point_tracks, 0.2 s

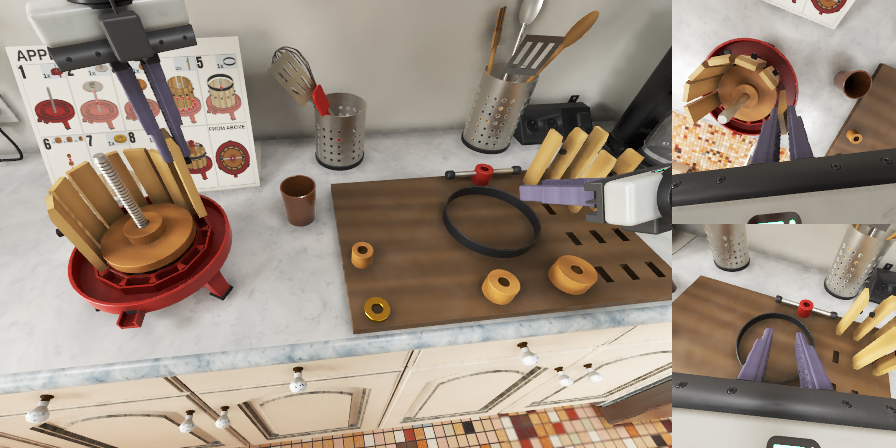R 322 -53 491, -25 -12 96, 95 -22 22, 34. L -217 -101 415, 0 69 73, 81 -43 40, 11. Base. Head 1 46. Camera 456, 0 -69 -72
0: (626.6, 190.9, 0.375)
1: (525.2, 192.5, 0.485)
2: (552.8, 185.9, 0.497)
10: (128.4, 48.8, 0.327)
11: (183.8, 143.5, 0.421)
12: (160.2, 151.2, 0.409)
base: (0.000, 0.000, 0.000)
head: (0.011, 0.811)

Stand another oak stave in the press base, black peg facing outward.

0: (656.1, 195.0, 0.395)
1: (555.2, 194.2, 0.507)
2: (583.1, 189.2, 0.516)
10: (125.6, 49.9, 0.328)
11: (177.1, 145.8, 0.419)
12: (161.7, 150.7, 0.411)
head: (0.010, 0.809)
